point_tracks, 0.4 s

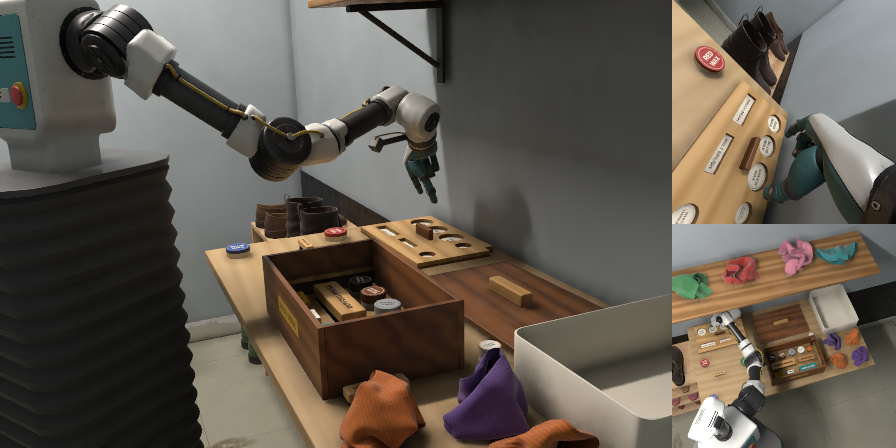R 205 -70 1503, 35 88 31, -18 -25 95, 56, tips 15 -1 124, 15 96 125, 6 43 74, -10 40 66, -22 39 59. Base. Camera 476, -6 -96 -27
0: (408.3, 143.5, 1.466)
1: (430.4, 195.7, 1.467)
2: (419.9, 188.7, 1.539)
3: (0.015, -0.001, 0.124)
4: (0.015, 0.096, 0.125)
5: (0.006, 0.043, 0.074)
6: (-0.010, 0.040, 0.066)
7: (-0.022, 0.039, 0.059)
base: (0.000, 0.000, 0.000)

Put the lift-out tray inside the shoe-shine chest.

0: (404.5, 166.2, 1.484)
1: (429.6, 215.8, 1.494)
2: (414.5, 208.4, 1.563)
3: (0.015, -0.002, 0.124)
5: (0.006, 0.044, 0.074)
base: (0.000, 0.000, 0.001)
